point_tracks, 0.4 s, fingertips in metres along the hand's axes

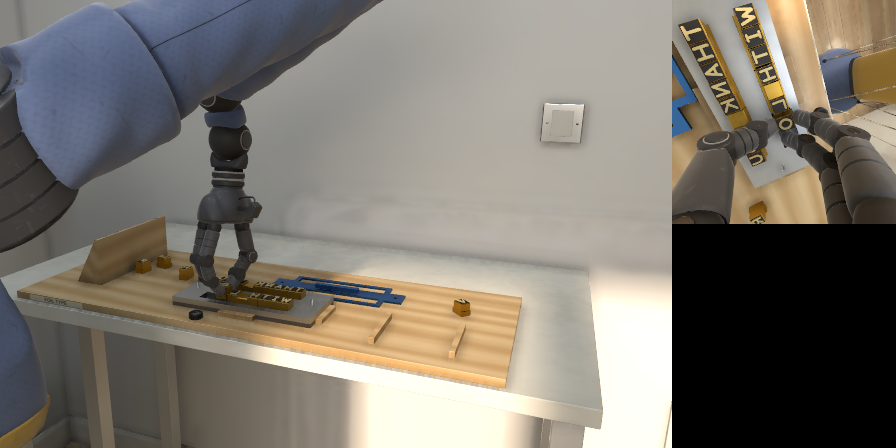R -209 108 1094, -6 99 8, -68 2 -73, 9, tips 0 -18 176, 15 19 178, -15 7 176. Base. Camera 447, 1 -97 -26
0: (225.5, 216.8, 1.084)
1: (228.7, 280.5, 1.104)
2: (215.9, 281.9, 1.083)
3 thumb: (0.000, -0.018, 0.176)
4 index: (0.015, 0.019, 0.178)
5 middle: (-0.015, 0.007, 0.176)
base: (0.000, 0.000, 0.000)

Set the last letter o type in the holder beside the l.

0: (223.6, 218.4, 1.078)
1: (227.4, 281.5, 1.103)
2: (218.5, 283.1, 1.088)
3 thumb: (0.000, -0.015, 0.175)
4 index: (0.015, 0.014, 0.176)
5 middle: (-0.015, 0.007, 0.177)
